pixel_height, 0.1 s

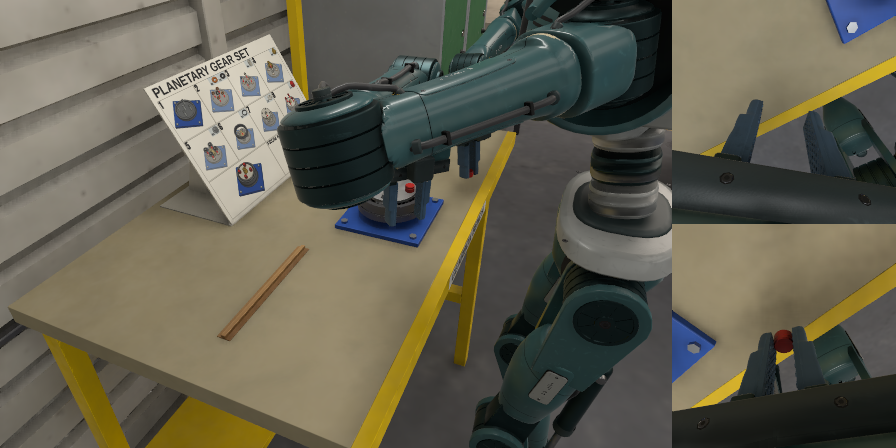R 259 517 969, 7 99 -11, 81 0 59, 17. L 89 432 675, -3 100 -1, 93 3 36, 40. Base. Camera 563, -2 55 83, 100 4 0

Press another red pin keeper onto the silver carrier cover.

R450165065500524500492 L404213131 B500500500
